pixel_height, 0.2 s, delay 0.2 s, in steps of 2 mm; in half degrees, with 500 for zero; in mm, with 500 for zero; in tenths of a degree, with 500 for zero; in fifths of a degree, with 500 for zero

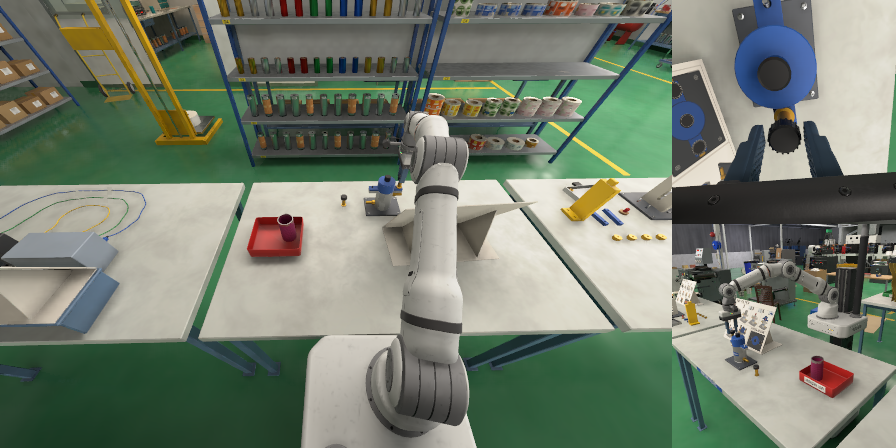R 272 568 762, 0 100 0, 4 0 100, 36. Base. Head 0 49. Camera 1604, 0 75 66, 100 0 0

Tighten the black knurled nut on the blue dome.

R401176518500397500500 B500500500
